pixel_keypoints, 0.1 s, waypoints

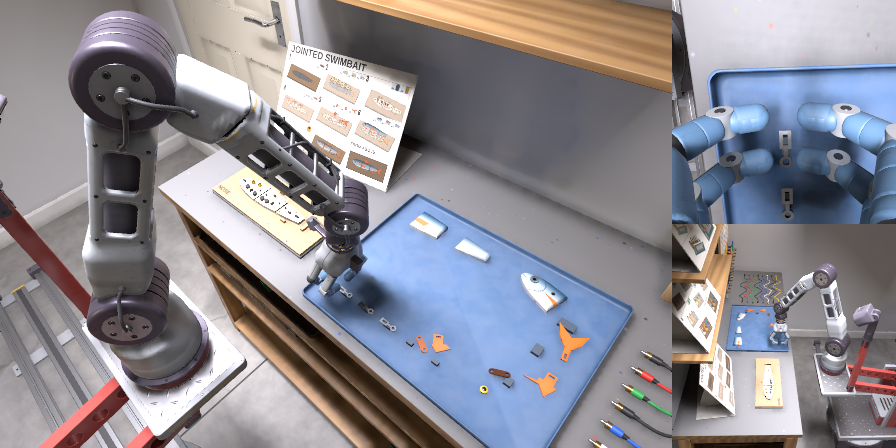R -1 117 954, -7 57 82, 71 -55 44, 18, tips 18 -17 131, 18 17 130, -18 16 131, -18 -16 131. Base. Camera 806, -9 -69 -72

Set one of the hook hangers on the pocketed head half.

R503544516494593516505580513t500500500i500500501m500500500r500500500
